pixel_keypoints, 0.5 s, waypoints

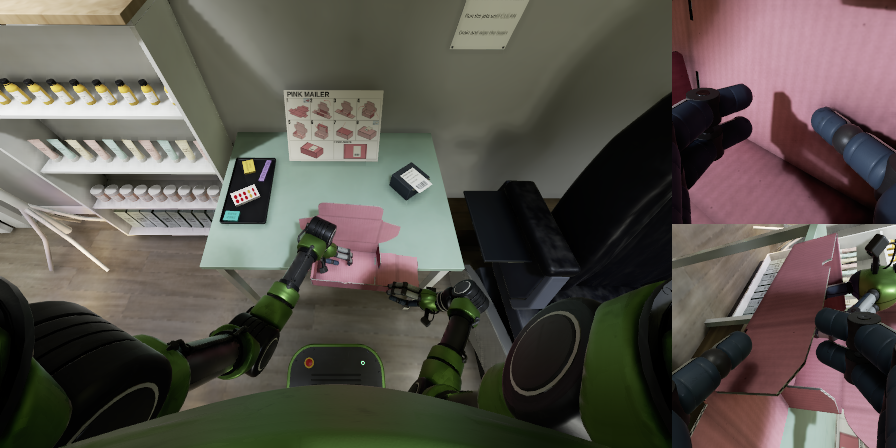R 189 233 875, -91 -8 40, -25 -67 -70, 40, tips 0 -29 145, 12 28 146, -12 28 147. L 21 137 965, 55 44 71, -83 24 50, 37, tips 0 26 145, 12 -28 146, -12 -28 147. Base. Head 0 60. Camera 936, 0 -50 -87

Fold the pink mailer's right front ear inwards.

R590584537555584537552569530t500500500i500500500m500500500 L486538508496559513514553501t500524502i500500500m500500500 B500500500
